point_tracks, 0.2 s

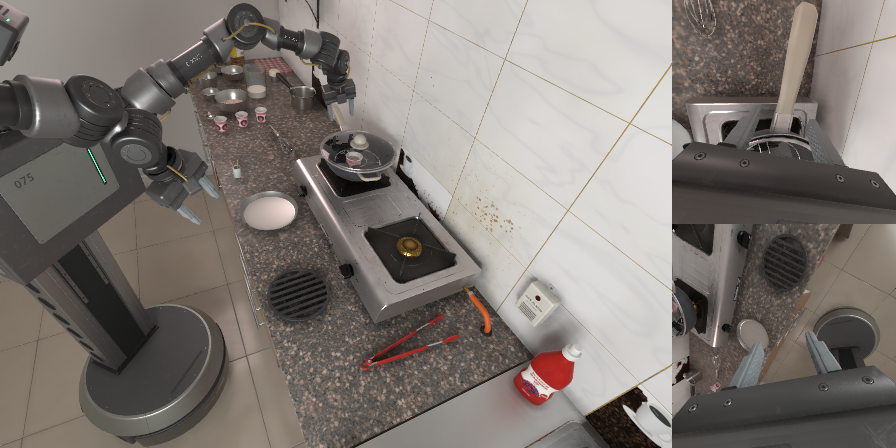R -284 -39 754, 20 49 85, -43 82 -37, 59. L 20 -402 1285, 11 56 82, 96 -26 6, 65. Camera 866, 6 -71 -70
0: (169.3, 170.3, 0.652)
1: (213.2, 190.1, 0.769)
2: (192.4, 219.7, 0.740)
10: (337.0, 84.3, 1.187)
11: (351.5, 110.5, 1.288)
12: (329.2, 116.3, 1.283)

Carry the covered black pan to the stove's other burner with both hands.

0: (169.3, 170.4, 0.653)
1: (213.2, 190.2, 0.769)
2: (192.4, 219.8, 0.740)
10: (337.7, 88.7, 1.201)
11: (351.7, 114.4, 1.301)
12: (330.4, 119.9, 1.297)
